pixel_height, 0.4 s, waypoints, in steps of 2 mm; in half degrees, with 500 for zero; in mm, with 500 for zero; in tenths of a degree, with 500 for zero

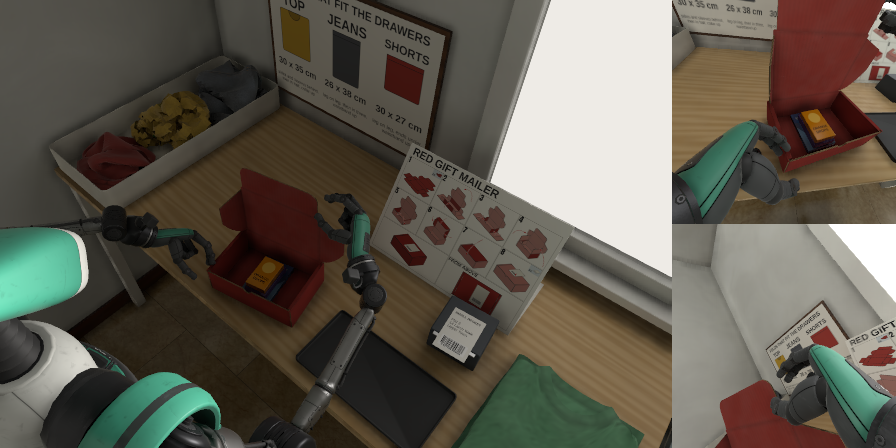R -16 805 739, -76 4 65, 54 -54 65, 29, tips 15 26 124, 23 69 125, 6 70 125, -10 40 66, -21 39 60. L -316 983 713, 48 76 -44, -51 -17 -84, 42, tips 15 -18 125, 24 -74 126, 6 -76 125, -10 -41 66, -22 -39 60. Base. Camera 1854, 1 76 65, 100 -1 0

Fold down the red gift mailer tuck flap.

R313203524500500500499t500499500i500499500m500498500r499500500l500500499 L200268433499500502503t500500500i498494501m500500500r500500500l500500500 B500500500
